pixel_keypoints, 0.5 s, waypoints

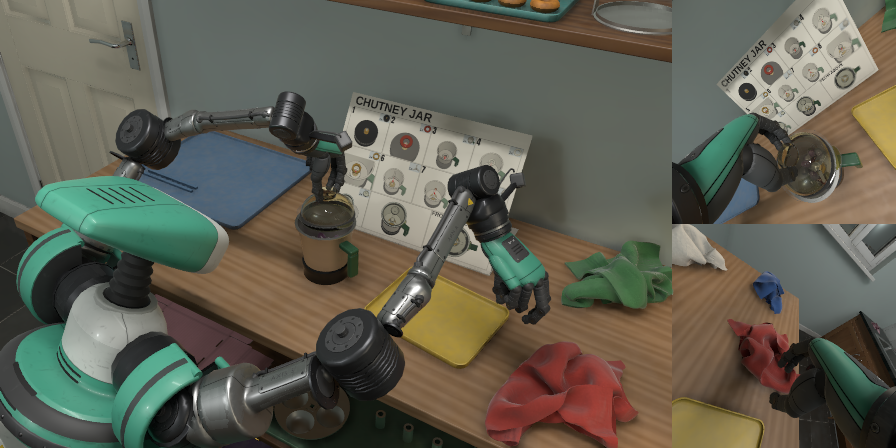R 298 135 1058, 1 81 59, 68 43 -59, 39, tips 15 20 124, 24 74 125, 7 74 126, -10 40 66, -22 39 59. L -19 -66 1255, -3 82 57, -53 47 -71, 32, tips 15 -23 124, 24 -70 125, 6 -70 125, -10 -43 56, -22 -42 51. Base. Camera 878, 0 -81 -58

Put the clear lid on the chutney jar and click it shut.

R690535500t500500500i500499500m500500500r500500500l500500500 L490374506484461510494449501t503478494i498512497m500510497r500500500l500500500 B500500500
